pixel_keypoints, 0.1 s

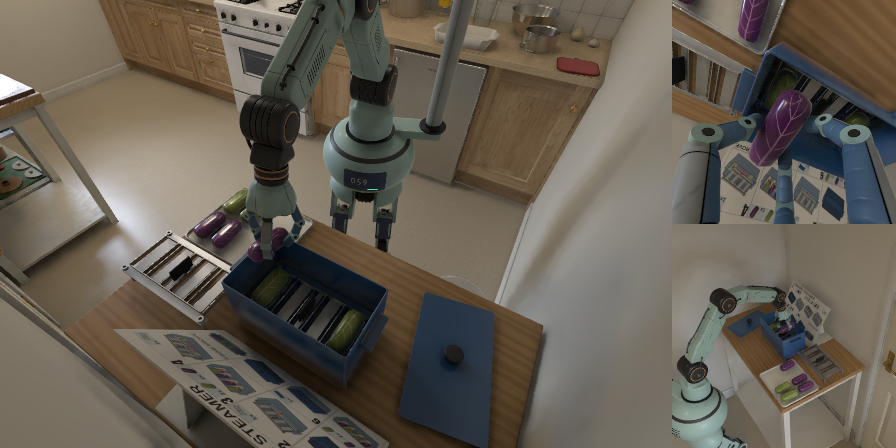R -129 40 697, -10 81 58, 84 39 -39, 46, tips 0 -33 146, 25 16 145, -25 16 146. Base. Camera 750, 0 -69 -72

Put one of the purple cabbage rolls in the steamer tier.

R442482451436542469456559478t500505499i498497499m502497498 B500500500
